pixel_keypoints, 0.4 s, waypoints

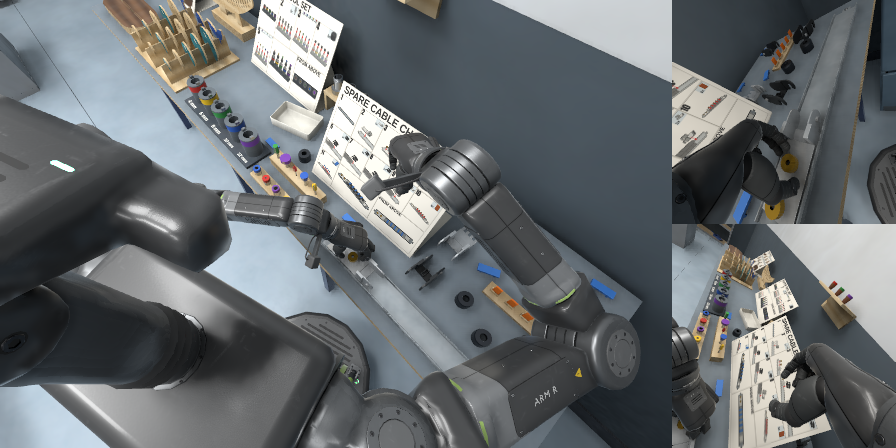R 117 -91 592, 1 31 95, -19 -93 30, 22, tips 15 21 124, 15 72 125, 6 44 75, -10 40 66, -21 39 60. L 45 85 839, 4 47 88, -100 -1 5, 41, tips 15 -19 124, 24 -75 125, 6 -74 125, -10 -40 66, -22 -39 59. Base. Camera 817, -3 -46 -88

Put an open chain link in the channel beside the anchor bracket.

R563395523556460517548428519t500500500i500500500m500500500r500499499l500500500 L499469412495508427521499419t500500500i500500500m500499500r500500499l500500500
